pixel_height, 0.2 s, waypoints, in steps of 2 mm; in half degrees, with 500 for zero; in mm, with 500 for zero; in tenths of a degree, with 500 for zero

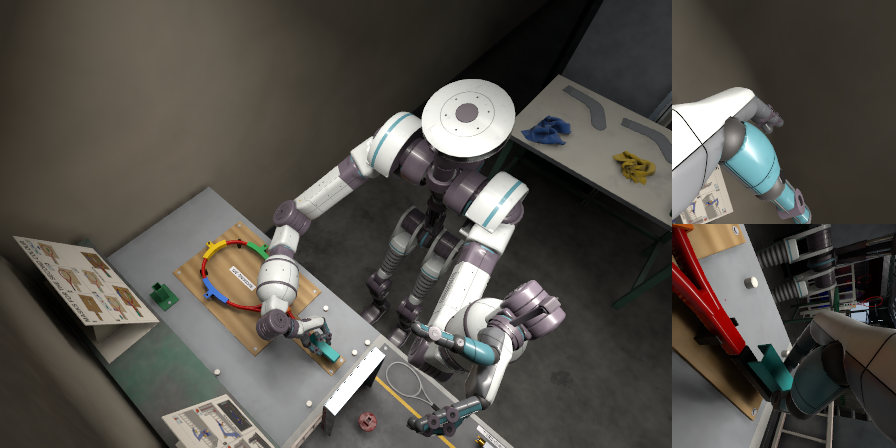R 28 1516 493, 46 76 -46, 67 4 74, 14, tips 21 33 153, 23 80 155, 9 56 79. L 169 691 180, -99 -16 -3, 2 -31 95, 119, tips 21 14 152, 30 -130 154, 6 -130 154. Base. Camera 1596, 4 83 56, 100 -5 0

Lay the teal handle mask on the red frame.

R323345037497502499486t502514497i502487497m500500500 L421374453t500500500i500500500m500500500 B500500500
